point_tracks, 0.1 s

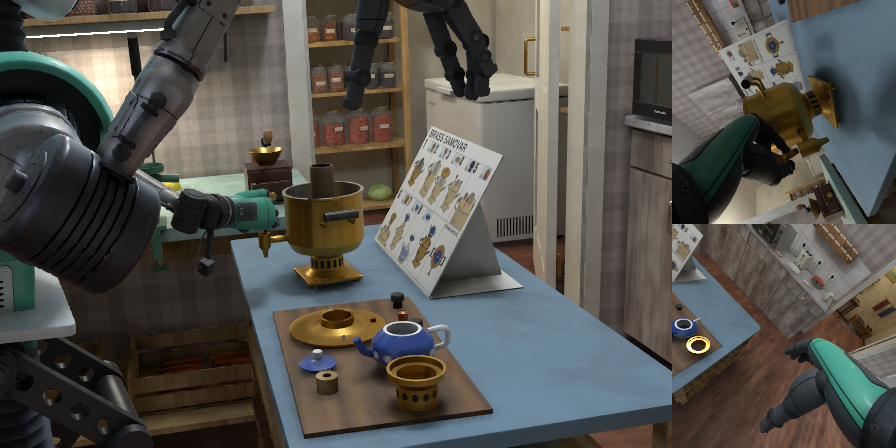R 69 -123 746, 6 96 26, 90 -16 39, 96, tips 15 -12 123, 21 106 124, 4 106 125, -13 107 122, -28 104 102. L -146 -3 1609, 3 6 100, -100 8 3, 4, tips 15 -33 124, 16 -59 125, 6 -45 62, -10 -43 56, -22 -42 51. Base. Camera 546, -5 -96 -26
0: (405.0, -46.7, 0.715)
1: (353.4, 96.1, 0.723)
2: (462.5, 83.8, 0.769)
3: (0.015, -0.012, 0.123)
4: (0.021, 0.106, 0.124)
5: (0.004, 0.106, 0.125)
6: (-0.013, 0.107, 0.122)
7: (-0.028, 0.104, 0.102)
10: (253.7, 217.1, 1.489)
11: (255.7, 221.8, 1.609)
12: (267.6, 220.9, 1.608)
13: (0.015, -0.033, 0.124)
14: (0.016, -0.059, 0.125)
15: (0.006, -0.045, 0.062)
16: (-0.010, -0.043, 0.056)
17: (-0.022, -0.042, 0.051)
base: (0.000, 0.000, 0.000)

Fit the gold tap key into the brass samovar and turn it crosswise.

0: (404.9, -46.7, 0.714)
1: (353.3, 96.1, 0.723)
2: (462.5, 83.8, 0.769)
10: (253.7, 216.9, 1.489)
11: (256.7, 221.5, 1.609)
12: (266.6, 220.7, 1.608)
13: (0.016, -0.044, 0.121)
14: (0.017, -0.049, 0.122)
17: (-0.021, -0.042, 0.051)
